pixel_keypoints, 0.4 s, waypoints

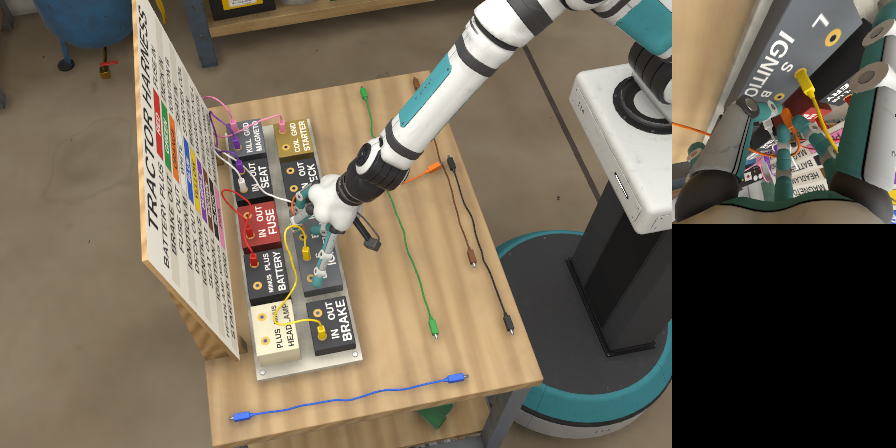R -53 2 1306, -51 39 77, -84 -40 -36, 20, tips 0 -17 147, 112 -36 130, 11 14 147, -11 14 147, -112 -37 130. Base. Camera 1171, -5 -55 -84

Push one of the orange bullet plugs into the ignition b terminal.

R503466506476509504465501508t500501500i501500499m485498495r515498495l499500500 B500500500
